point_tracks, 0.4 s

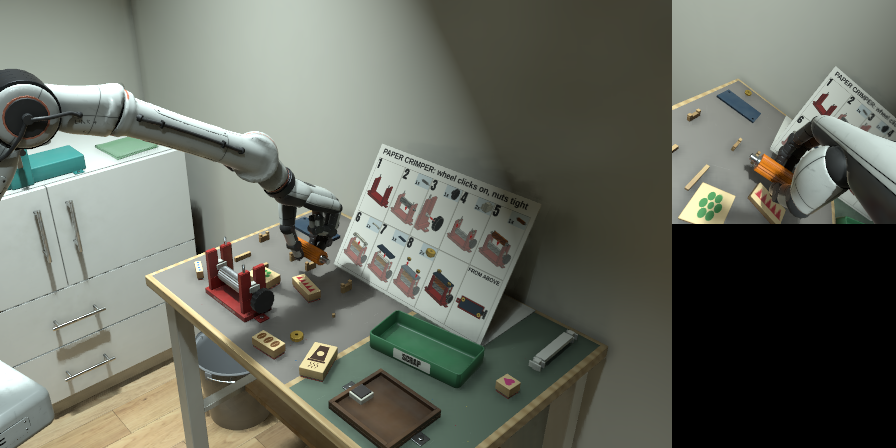R -61 51 1469, 2 88 47, 74 -32 58, 25, tips 21 43 176, 34 89 178, 9 89 178, -14 58 81, -31 58 73. Base. Camera 831, 0 -88 -47
0: (304.7, 196.8, 1.412)
1: (298.7, 250.3, 1.455)
2: (314.7, 243.1, 1.482)
3: (0.021, 0.043, 0.176)
4: (0.034, 0.089, 0.178)
5: (0.009, 0.089, 0.178)
6: (-0.014, 0.058, 0.081)
7: (-0.031, 0.058, 0.073)
base: (0.000, 0.000, 0.000)

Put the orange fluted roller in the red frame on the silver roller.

0: (262.8, 187.1, 1.363)
1: (260.1, 241.7, 1.409)
2: (271.8, 236.9, 1.427)
3: (0.025, 0.077, 0.164)
4: (0.031, 0.069, 0.171)
5: (0.008, 0.073, 0.170)
6: (-0.015, 0.060, 0.080)
7: (-0.031, 0.060, 0.072)
